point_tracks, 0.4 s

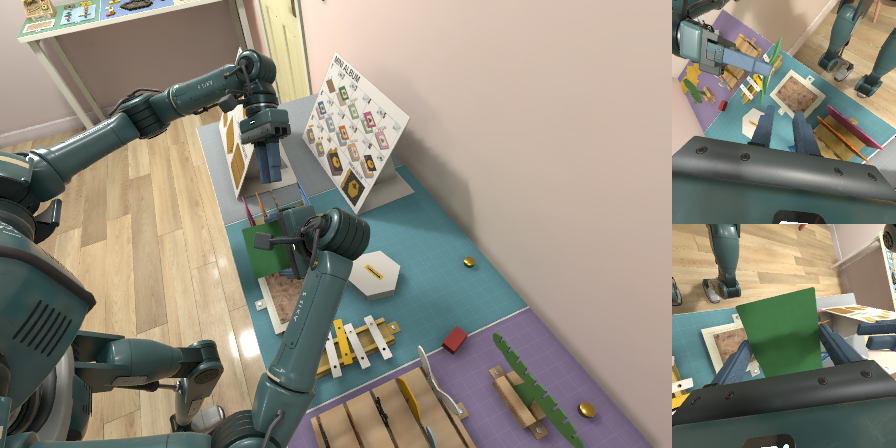R -106 40 671, -55 12 82, -26 -96 -3, 91. L -130 -94 721, 12 99 9, -68 2 74, 26. Base. Camera 711, -7 -66 -75
0: (309.9, 239.2, 0.572)
1: (285.9, 273.5, 0.673)
2: (269.8, 215.9, 0.669)
10: (261.5, 114.7, 0.711)
11: (263.6, 177.1, 0.738)
12: (276.2, 174.4, 0.704)
base: (0.000, 0.000, 0.000)

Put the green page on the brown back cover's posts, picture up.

0: (311.5, 243.2, 0.566)
1: (277.8, 271.5, 0.664)
2: (260.2, 213.8, 0.643)
10: (272.8, 119.5, 0.676)
11: (274.7, 184.6, 0.705)
12: (287.8, 182.5, 0.670)
